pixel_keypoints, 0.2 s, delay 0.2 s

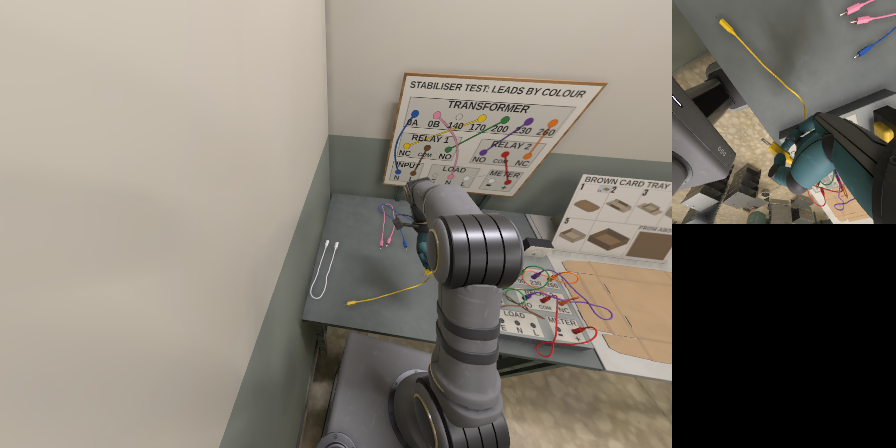R 256 128 594, 20 90 -38, 18 34 92, 1, tips 16 30 90, 15 50 91, 5 38 53. Base. Camera 765, 0 -64 -77

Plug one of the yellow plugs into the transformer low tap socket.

R605506502622567526622567510t500512494i503488493m500500500 B500500500
